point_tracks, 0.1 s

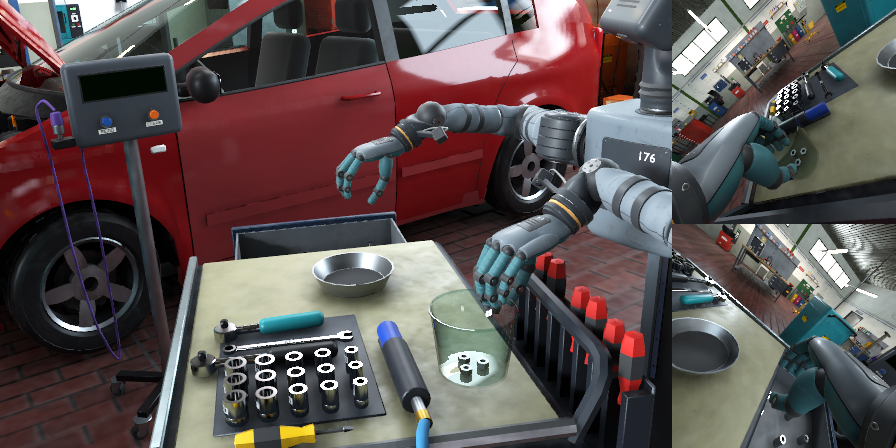R 50 -60 1399, -30 93 22, -91 -20 -37, 41, tips 15 19 124, 21 75 125, 4 75 125, -13 76 122, -27 77 109. L 239 106 993, -20 95 24, 92 10 38, 29, tips 14 -25 124, 21 -69 125, 4 -69 126, -12 -70 122, -28 -72 109. Camera 687, -6 -94 -34
0: (377.0, 138.8, 1.373)
1: (372.1, 197.4, 1.410)
2: (345.7, 190.9, 1.388)
3: (0.015, 0.019, 0.124)
4: (0.021, 0.075, 0.125)
5: (0.004, 0.075, 0.125)
6: (-0.013, 0.076, 0.122)
7: (-0.027, 0.077, 0.109)
10: (519.5, 217.4, 0.964)
11: (511.3, 295.9, 1.002)
12: (483.7, 293.9, 0.984)
13: (0.014, -0.025, 0.124)
14: (0.021, -0.069, 0.125)
15: (0.004, -0.069, 0.126)
16: (-0.012, -0.070, 0.122)
17: (-0.028, -0.072, 0.109)

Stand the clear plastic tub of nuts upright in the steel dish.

0: (376.9, 138.8, 1.373)
1: (372.3, 197.4, 1.410)
2: (345.6, 190.9, 1.388)
4: (0.021, 0.074, 0.125)
6: (-0.013, 0.075, 0.122)
7: (-0.027, 0.078, 0.109)
10: (518.3, 226.8, 0.969)
11: (510.0, 304.6, 1.007)
12: (482.7, 302.7, 0.989)
13: (0.015, -0.025, 0.124)
14: (0.021, -0.068, 0.126)
17: (-0.028, -0.071, 0.109)
